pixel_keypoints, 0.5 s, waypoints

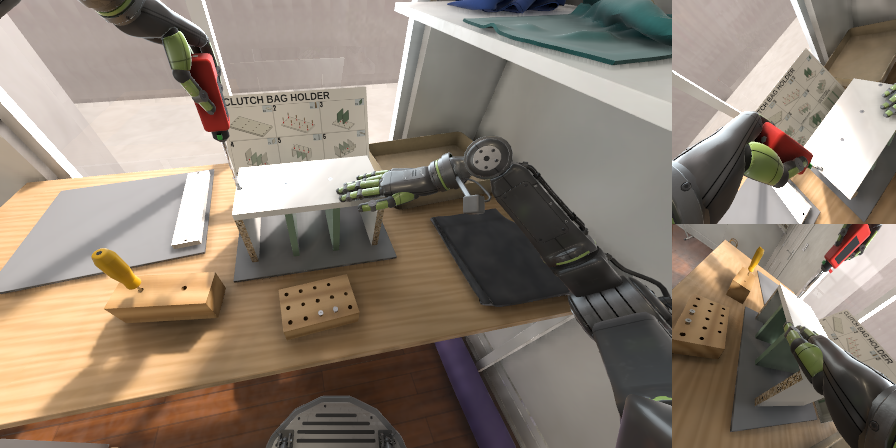R 103 -16 545, -23 60 76, -95 -33 -2, 30, tips 55 104 74, 27 144 97, 4 154 101, -18 144 98, -40 123 85. L -215 -207 414, 4 69 73, -24 71 -66, 29, tips 34 -26 123, 16 -73 126, 3 -66 124, -12 -59 120, -28 -64 109. Base. Head 0 47. Camera 525, 0 -68 -73

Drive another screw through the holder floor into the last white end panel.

R563439537553503523538497529t500500500i500494507m501470524r501496503 L336181519366325526378314502t490457480i504530490m502512495r500497501l500500500 B500500500 E499500
